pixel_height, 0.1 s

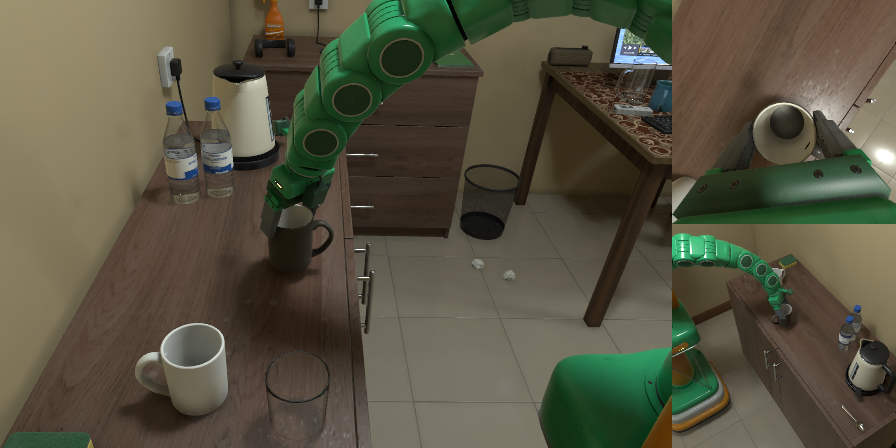R -63 495 769, -24 94 26, 72 -1 69, 78. Camera 605, 2 55 84, 100 -4 0

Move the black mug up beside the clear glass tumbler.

R290236110499502500490
